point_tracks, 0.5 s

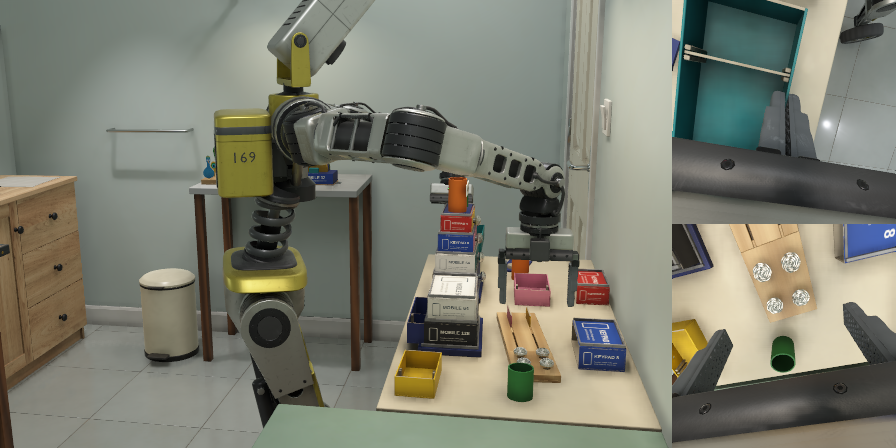R 352 129 1391, 2 98 22, 98 3 -19, 104. L 302 17 2096, -6 99 -12, -97 -3 23, 1. Base. Camera 577, -2 -98 -22
0: (538.2, 229.8, 1.365)
1: (499.3, 294.9, 1.403)
2: (572.2, 298.0, 1.379)
10: (451.2, 184.5, 2.110)
11: (445.1, 229.1, 2.098)
12: (453.3, 229.4, 2.094)
base: (0.000, 0.000, 0.000)

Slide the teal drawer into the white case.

0: (538.2, 229.8, 1.364)
1: (499.3, 294.9, 1.403)
2: (572.2, 297.9, 1.379)
10: (447.2, 141.7, 2.059)
11: (441.3, 187.2, 2.047)
12: (449.1, 187.4, 2.043)
